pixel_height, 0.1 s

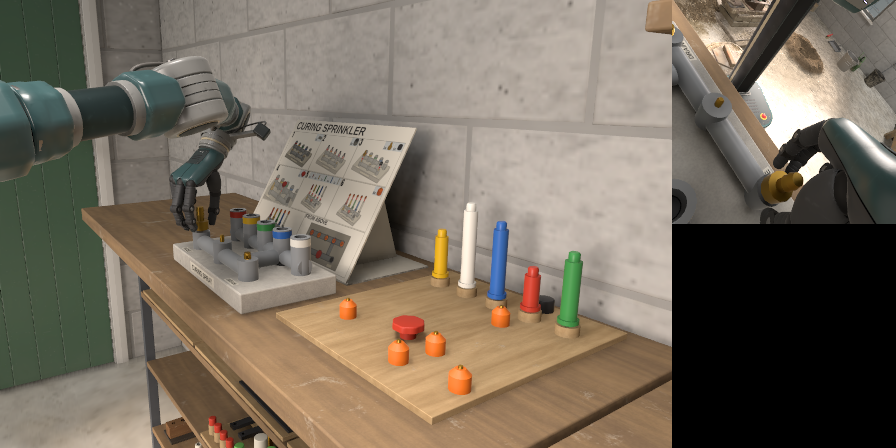R -258 235 1032, -1 100 1, -54 0 -84, 39, tips 15 20 125, 24 73 126, 6 73 125, -10 40 66, -21 39 60. Base. Camera 322, 0 23 97, 100 0 0

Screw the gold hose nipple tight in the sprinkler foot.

R200220088500446499501t500499500i500500500m500500500r500500500l500500500 B500500500
